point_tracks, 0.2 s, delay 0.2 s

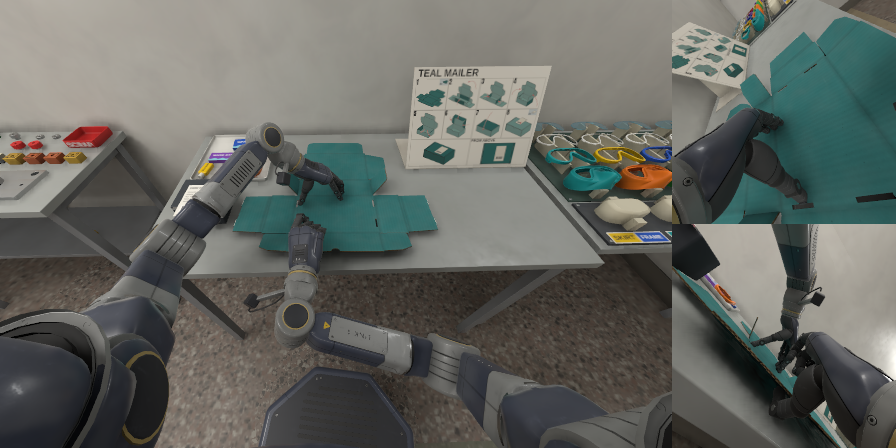R -63 30 600, 21 -16 96, -17 -98 -13, 28, tips 16 17 107, 16 76 107, 6 44 75, -10 40 66, -21 39 60. L -45 -74 711, 2 62 79, -98 18 -11, 96, tips 14 15 122, 21 -106 124, 5 -106 125, -12 -107 122, -28 -103 103. Base. Head 7 51. Camera 518, 0 -63 -77
0: (291.9, 247.3, 0.485)
1: (311.8, 244.0, 0.603)
2: (308.4, 225.5, 0.597)
3: (0.016, 0.017, 0.107)
4: (0.016, 0.076, 0.107)
5: (0.006, 0.044, 0.075)
6: (-0.010, 0.040, 0.066)
7: (-0.021, 0.039, 0.060)
10: (316.8, 165.9, 0.617)
11: (300.9, 201.5, 0.705)
12: (339.0, 195.1, 0.717)
13: (0.014, 0.015, 0.122)
14: (0.021, -0.106, 0.124)
15: (0.005, -0.106, 0.125)
16: (-0.012, -0.107, 0.122)
17: (-0.028, -0.103, 0.103)
base: (0.000, 0.000, 0.000)
head: (0.115, 0.886)

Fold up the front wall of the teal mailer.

0: (291.8, 246.1, 0.485)
1: (311.7, 242.8, 0.604)
2: (308.5, 225.4, 0.598)
3: (0.014, 0.019, 0.105)
5: (0.006, 0.043, 0.075)
10: (313.4, 164.8, 0.603)
11: (297.5, 201.2, 0.691)
12: (336.6, 195.3, 0.703)
13: (0.017, 0.005, 0.125)
15: (0.003, -0.107, 0.126)
16: (-0.012, -0.106, 0.121)
17: (-0.028, -0.104, 0.102)
